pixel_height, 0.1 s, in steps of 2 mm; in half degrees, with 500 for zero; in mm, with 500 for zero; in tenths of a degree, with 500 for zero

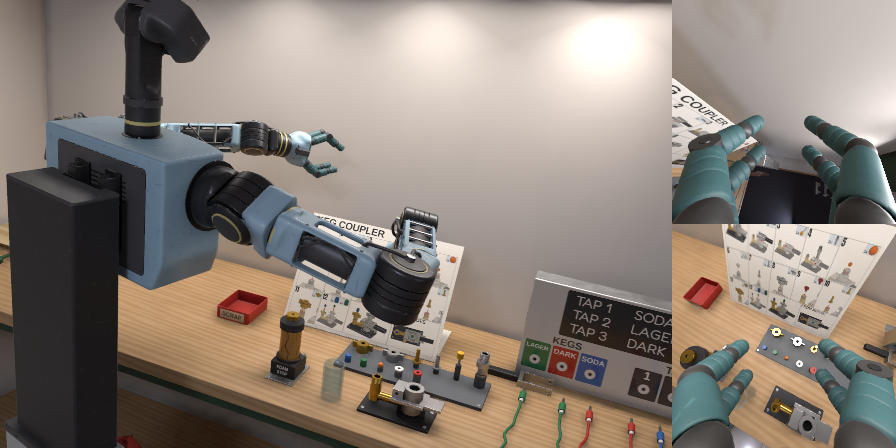R 194 596 1409, -4 77 64, 100 0 7, 72, tips 19 -44 131, 19 44 131, -19 44 131, -19 -44 131. L 37 423 1744, 87 21 44, 19 -98 9, 41, tips 19 29 131, 19 -28 131, -19 -28 131, -19 28 131. Base. Camera 1730, 4 33 94, 99 -11 0

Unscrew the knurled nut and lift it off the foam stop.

R394276567500500500501t500500499i500500500m500500500r500500500 L338188620486507525501t500500500i500500500m500500500r500500500 B500500500
